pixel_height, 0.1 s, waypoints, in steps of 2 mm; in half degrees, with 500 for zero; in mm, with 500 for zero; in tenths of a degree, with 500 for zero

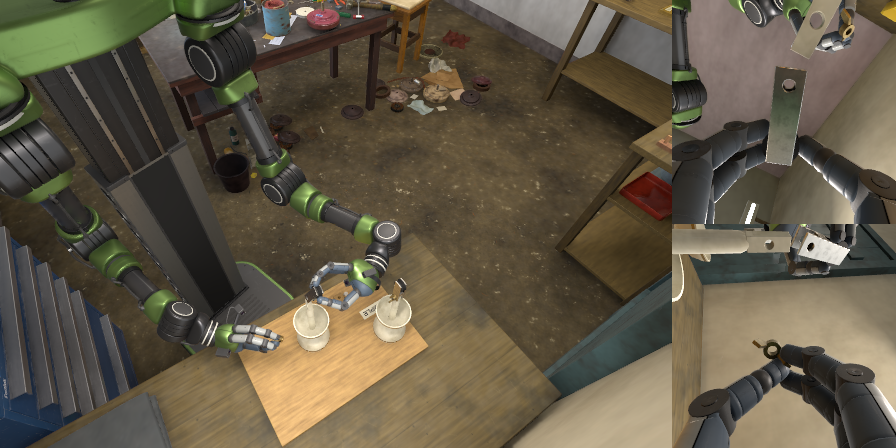R -153 876 316, 95 -25 -19, -24 -97 8, 0, tips 0 -4 144, 12 6 147, -12 3 145. L -41 783 399, -86 -23 -45, 36 35 -87, 20, tips 0 18 144, 12 -19 146, -12 -19 146. Base. Camera 1890, -1 80 60, 100 1 0

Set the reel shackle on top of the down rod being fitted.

R272328516462485503501t500510495i500489495m500495498 L319291553501500500486t500490496i500507497m500509497 B500500500
